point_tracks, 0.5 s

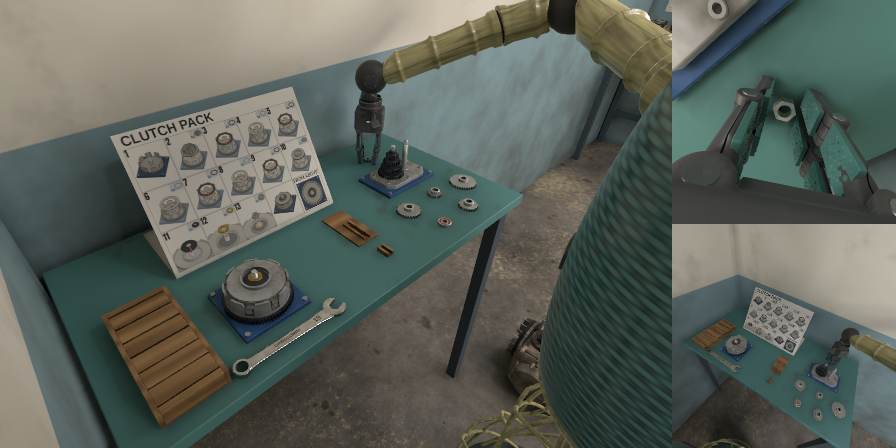R 96 -204 1221, 1 80 60, -98 -10 15, 28. Base. Camera 597, -1 -80 -60
0: (368.8, 116.2, 1.149)
1: (375.2, 155.2, 1.218)
2: (359.1, 154.0, 1.225)
base: (0.000, 0.000, 0.000)

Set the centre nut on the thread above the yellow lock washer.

0: (368.3, 114.2, 1.144)
1: (370.2, 153.1, 1.215)
2: (363.3, 152.6, 1.218)
